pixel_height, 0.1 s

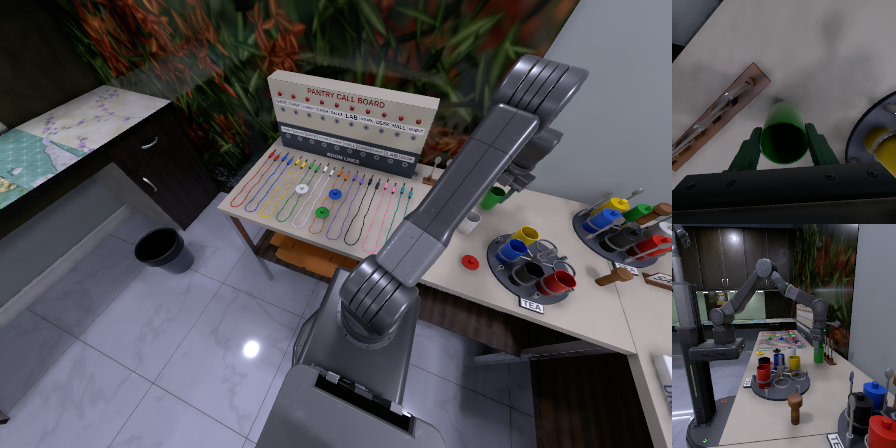R 583 617 556, 0 100 0, 54 0 -84, 52. Base. Camera 699, 0 82 57, 100 0 0

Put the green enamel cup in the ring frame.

R503188122500500500489 B500500500
